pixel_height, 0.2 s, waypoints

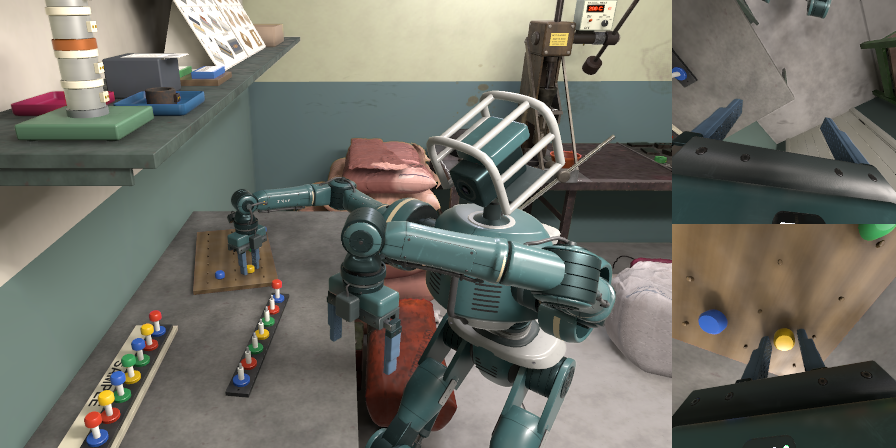R -258 721 1347, 0 100 1, 61 -1 79, 37. L 40 520 691, 0 100 0, 70 0 -72, 110. Base. Camera 752, 0 40 92, 100 0 0

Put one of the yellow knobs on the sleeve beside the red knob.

R249266032500499500485 B500500500
